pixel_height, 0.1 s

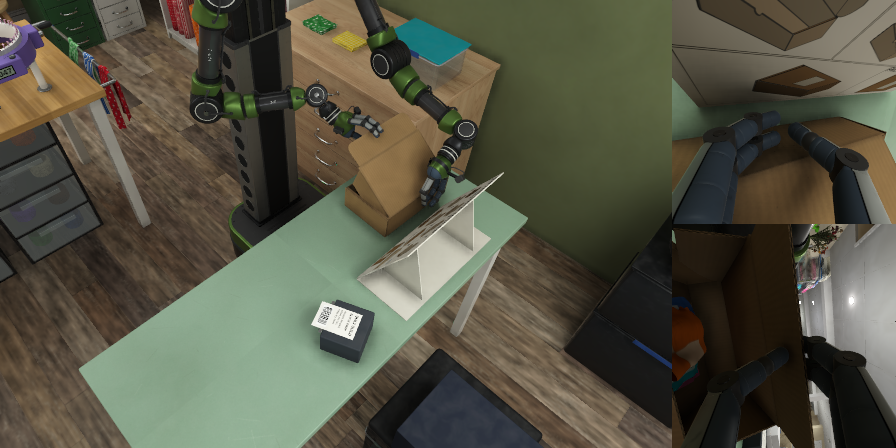R 150 990 1193, 84 -6 -54, -6 -100 1, 0, tips 0 -4 143, 12 14 148, -12 12 147. L 318 1135 1050, -24 90 -37, -70 -43 -57, 7, tips 0 13 145, 12 -12 147, -12 -10 146. Base. Camera 1204, 2 77 64, 100 -2 0

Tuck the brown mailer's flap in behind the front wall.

R375134218505503499502t500499500i500499499m500501499 L426200069500499500501t500500500i500500500m500499500 B500500500
